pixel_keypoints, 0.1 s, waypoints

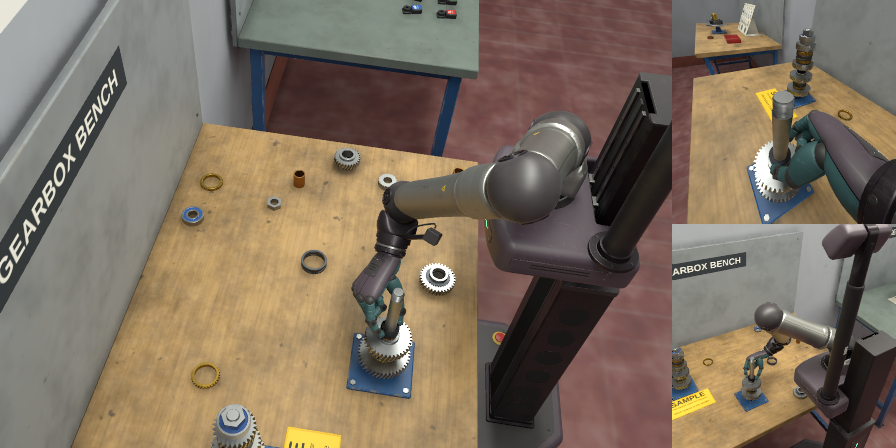R 98 192 1269, 26 89 37, -80 42 -43, 19, tips 15 22 124, 15 67 125, 6 45 63, -11 42 56, -22 41 51. Base. Camera 1236, 6 -65 -76

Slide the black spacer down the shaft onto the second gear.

R535574507555650504546659509t501514497i502487497m500500500r501499501l500500500 B500500500
